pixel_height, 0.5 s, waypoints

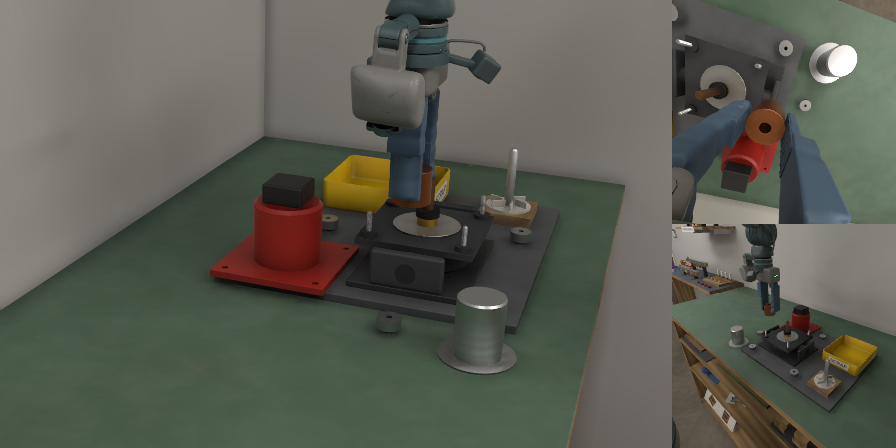R 87 344 1008, 1 100 1, -32 1 -95, 41. Camera 488, 1 36 93, 100 -4 0

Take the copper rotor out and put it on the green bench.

R363294078500500500460
